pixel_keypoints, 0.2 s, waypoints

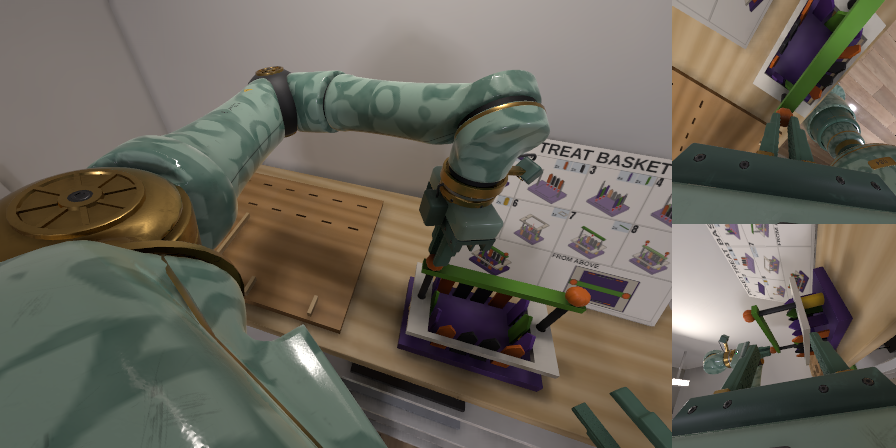R 349 239 379, -30 -69 66, 0 69 72, 70. L 155 43 436, -1 69 73, 7 73 -68, 13. Base. Head 54 47. Camera 1370, 0 -69 -73

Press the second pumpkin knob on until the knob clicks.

R863906501 L630445491609561476597518509 B500500500
